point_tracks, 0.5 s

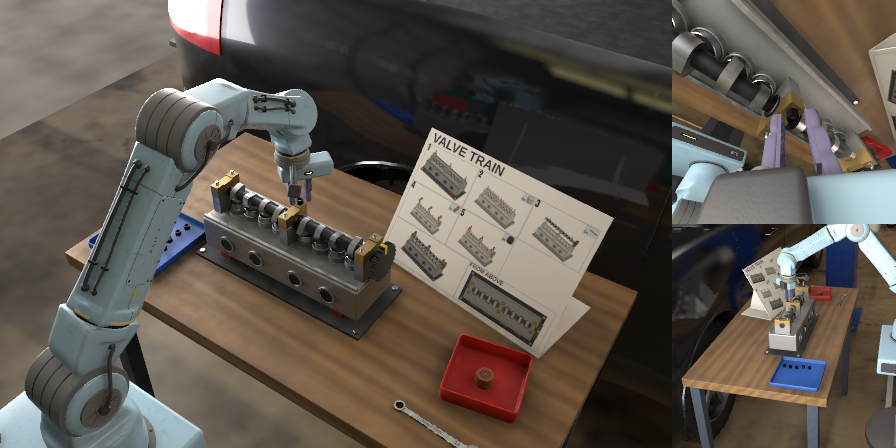R -83 -54 1368, 1 77 64, 95 -20 22, 21. Base. Camera 1030, 0 -77 -64
0: (290.7, 146.6, 1.291)
1: (284.0, 198.4, 1.363)
2: (303.6, 194.5, 1.372)
base: (0.000, 0.000, 0.000)

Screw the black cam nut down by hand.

0: (294.3, 148.6, 1.286)
1: (293.8, 204.6, 1.348)
2: (300.3, 192.6, 1.378)
